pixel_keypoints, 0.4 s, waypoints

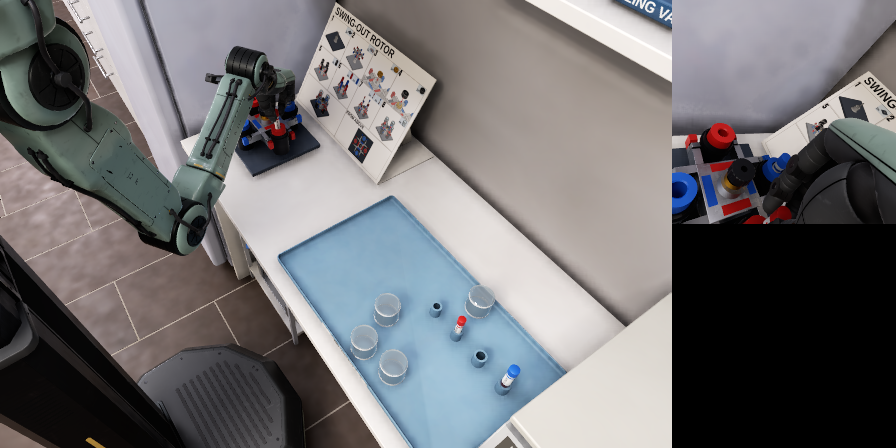R -153 -282 1237, 2 57 82, 29 -79 54, 5, tips 19 42 149, 32 65 151, 8 68 150, -14 52 68. Base. Camera 949, -2 -62 -79

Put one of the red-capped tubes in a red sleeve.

R433289520438348520441341516t501510497i498494498m500495498r500500500 B500500500
